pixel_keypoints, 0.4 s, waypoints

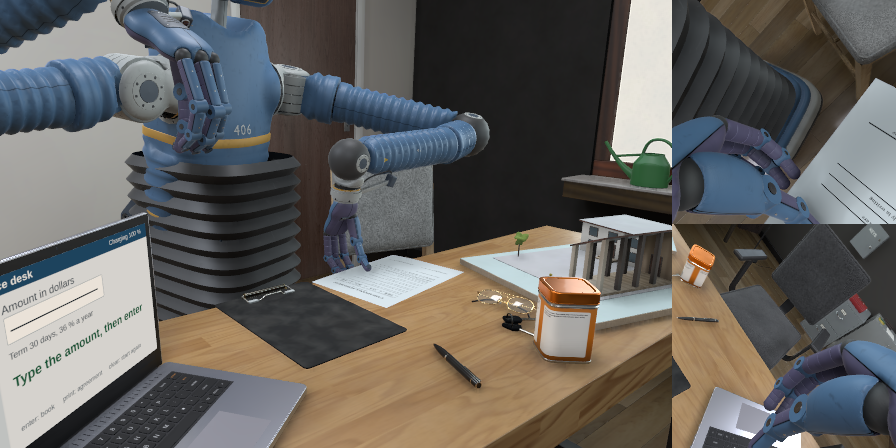R -177 -101 633, -1 97 24, 82 15 -56, 24, tips 15 22 145, 23 61 142, 6 61 142, -10 62 137. L 49 94 1129, 29 94 -18, 53 -32 -79, 43, tips 15 -13 144, 23 -70 142, 6 -71 143, -10 -71 137. Camera 362, 1 -97 -24

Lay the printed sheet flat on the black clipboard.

R348219501342372502367376498t500500500i500500500m500501500r500500500 L505491501534557491520572485t500499501i501500500r500500500
